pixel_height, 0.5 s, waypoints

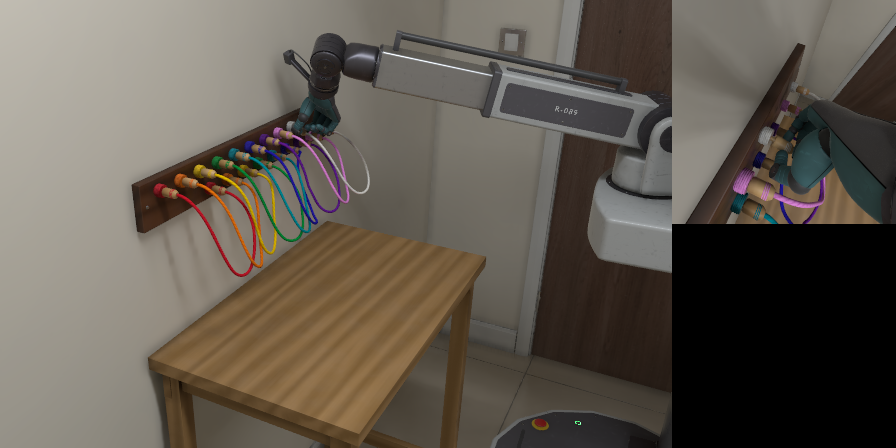R -75 480 1528, -50 87 -6, 43 30 85, 1, tips 17 32 104, 19 60 105, 6 37 87, -8 31 78, -18 32 70. Base. Camera 784, 0 42 91, 100 -1 0

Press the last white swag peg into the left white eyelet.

R300136304500500500499t501515492i503486490m500496493r500498493l502499493 B500500500
